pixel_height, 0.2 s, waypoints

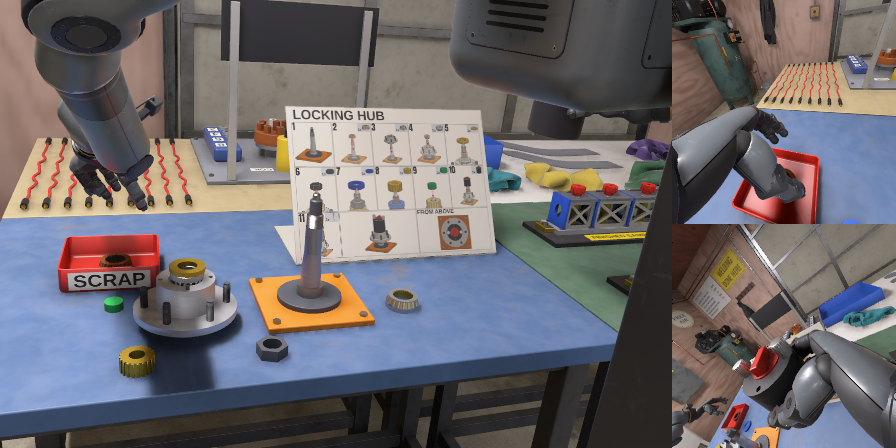R 378 160 1031, -95 26 -15, -16 0 99, 77, tips 9 1 123, 28 93 125, 6 95 125, -17 96 121. L -319 363 994, 30 88 36, 76 0 -65, 71, tips 17 -3 123, 28 -91 125, 6 -91 125, -13 -40 67. Base. Camera 505, 3 36 93, 100 -8 0

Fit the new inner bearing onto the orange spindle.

R561099348500500500485t509543495i498476500m499486500r501494500 L150191150500500501501t500501500i500500500m500500500r500500499 B500500500
